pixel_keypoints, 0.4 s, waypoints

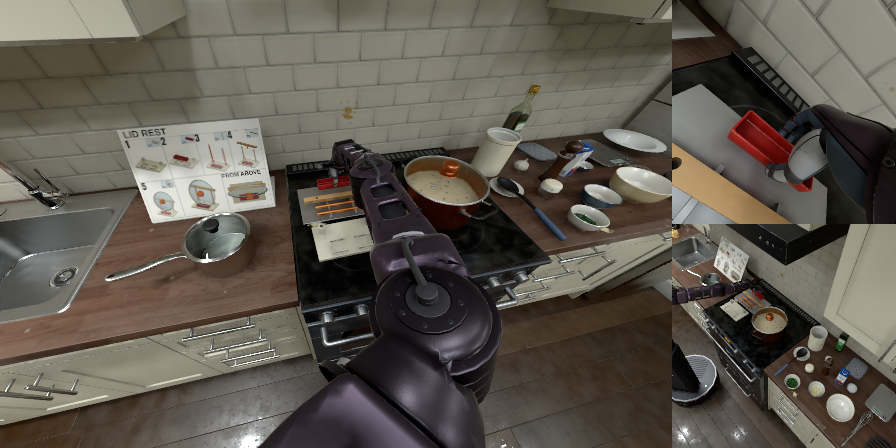R -9 -167 863, 0 67 74, -24 -72 65, 35, tips 13 15 104, 20 63 105, 5 63 105, -8 34 52, -18 33 46. Base. Camera 576, 0 -67 -74

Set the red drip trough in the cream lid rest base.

R499389413501439429499429420t501514497i499492499m500494498r500500498l500501498 B500500500
